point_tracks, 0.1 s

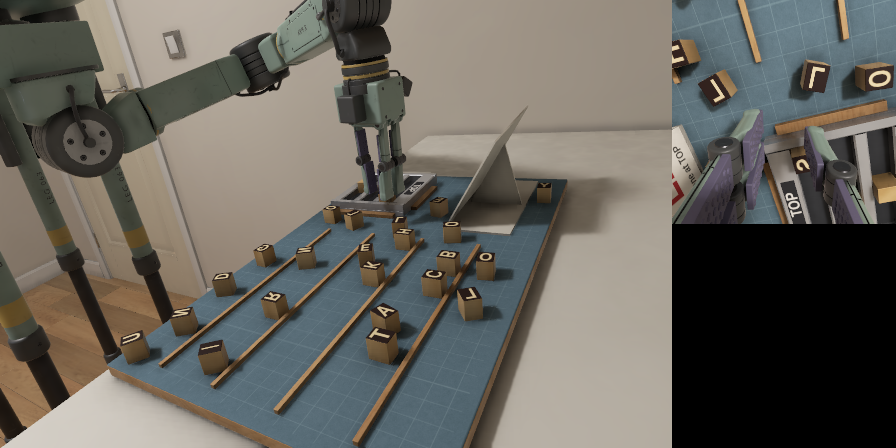R 66 -62 669, 16 91 39, -68 -18 71, 30. Base. Camera 295, -16 -91 -39
0: (368.5, 99.8, 0.622)
1: (392.4, 183.5, 0.651)
2: (366.9, 179.6, 0.686)
base: (0.000, 0.000, 0.000)

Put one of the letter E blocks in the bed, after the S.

0: (359.0, 110.1, 0.568)
1: (379.4, 203.2, 0.593)
2: (364.3, 193.3, 0.637)
